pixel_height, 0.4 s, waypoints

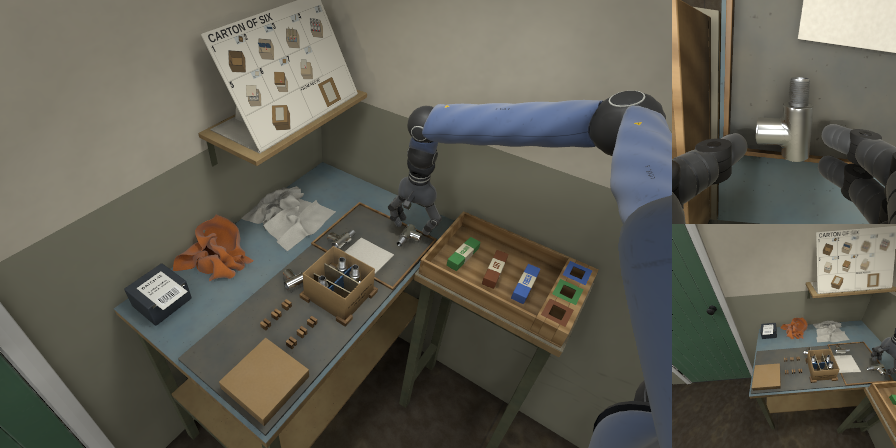R 234 914 1027, 3 100 8, -83 -2 56, 64, tips 0 -44 177, 15 42 178, -15 42 178. Base. Camera 988, 0 67 75, 100 0 0

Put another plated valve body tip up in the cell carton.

R410233030501496499502t500500500i500500500m500501500 B500500500
